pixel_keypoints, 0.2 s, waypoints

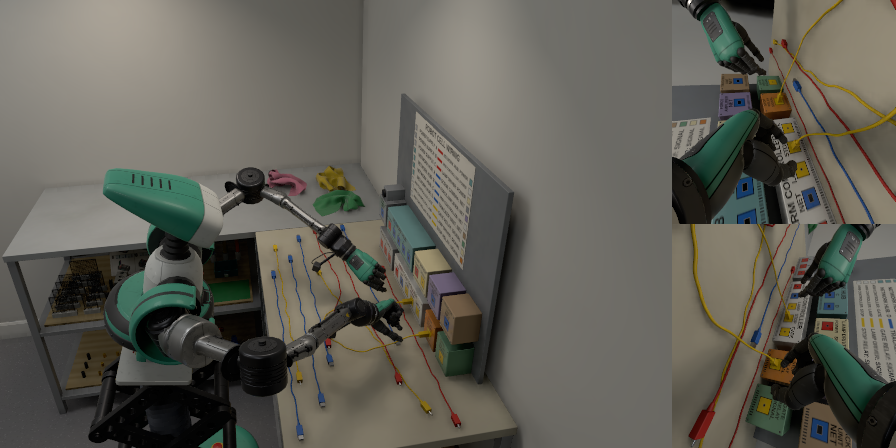R 173 299 1521, 71 64 29, 9 -49 87, 18, tips 15 24 124, 15 70 126, 7 43 73, -10 40 65, -21 39 59. L 138 191 1726, 68 49 55, -35 -45 82, 17, tips 15 -24 124, 15 -70 125, 6 -43 73, -10 -40 66, -22 -39 57. Base. Camera 1091, -1 -88 -48

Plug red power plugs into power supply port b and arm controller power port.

R531622488560672482562662477t500500500i499500500m500500500r500500500l500500500 L515557505536576506541583511t500500500i500500500m500500502r500500500l500500502 B500500500
